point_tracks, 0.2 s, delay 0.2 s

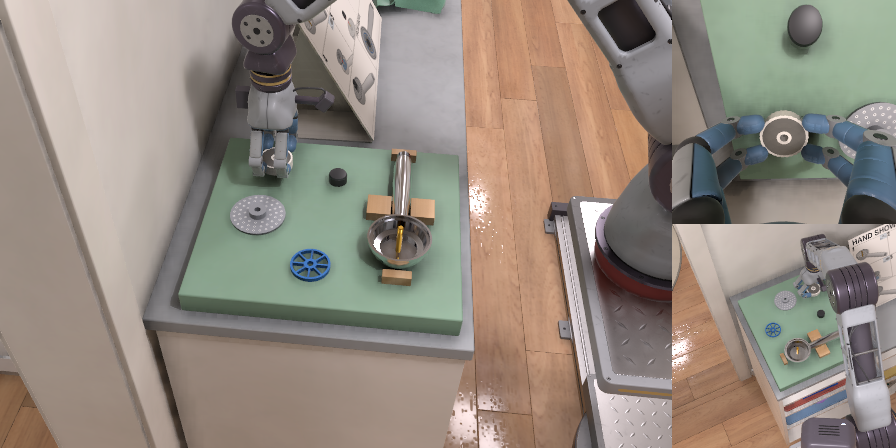R -94 -99 1129, -1 70 71, -10 71 -70, 36, tips 18 -26 130, 18 26 130, -18 26 130, -18 -26 131. Camera 785, 2 -70 -71
0: (271.4, 97.5, 1.044)
1: (278.3, 149.2, 1.149)
2: (272.5, 172.2, 1.109)
3: (0.018, -0.026, 0.130)
4: (0.018, 0.026, 0.130)
5: (-0.018, 0.026, 0.130)
6: (-0.018, -0.026, 0.131)

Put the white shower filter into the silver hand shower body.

0: (289.0, 85.6, 0.996)
1: (293.8, 143.7, 1.096)
2: (289.8, 161.2, 1.067)
3: (0.018, -0.023, 0.129)
4: (0.018, 0.021, 0.128)
5: (-0.018, 0.021, 0.128)
6: (-0.018, -0.020, 0.129)
